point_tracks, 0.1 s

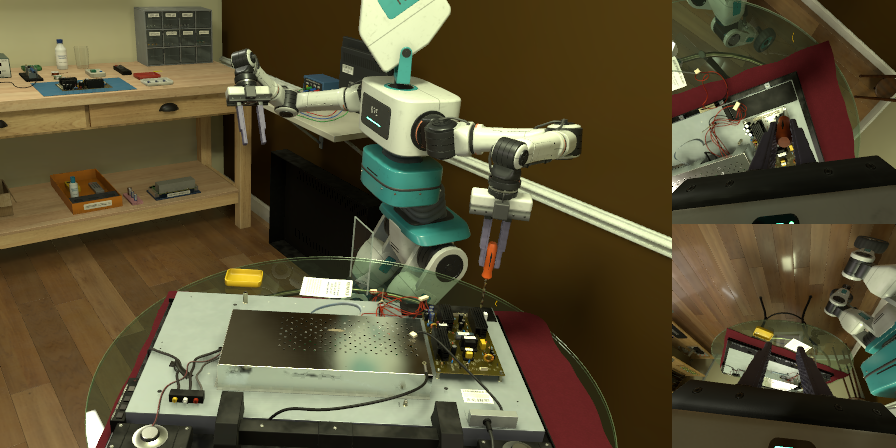R -249 -255 1906, 15 98 -14, 93 -9 35, 46. L 354 84 1440, -6 91 41, 98 14 -15, 23. Base. Camera 888, 6 -91 -42
0: (247.9, 101.9, 1.922)
1: (242.5, 139.9, 1.894)
2: (263.6, 138.9, 1.917)
10: (497.7, 211.9, 1.391)
11: (498.1, 261.0, 1.437)
12: (479.3, 258.3, 1.444)
base: (0.000, 0.000, 0.000)

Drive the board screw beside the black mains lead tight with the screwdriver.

0: (247.8, 102.0, 1.923)
1: (242.5, 140.0, 1.894)
2: (263.6, 138.9, 1.917)
10: (498.1, 210.6, 1.389)
11: (493.4, 258.7, 1.438)
12: (484.5, 257.9, 1.439)
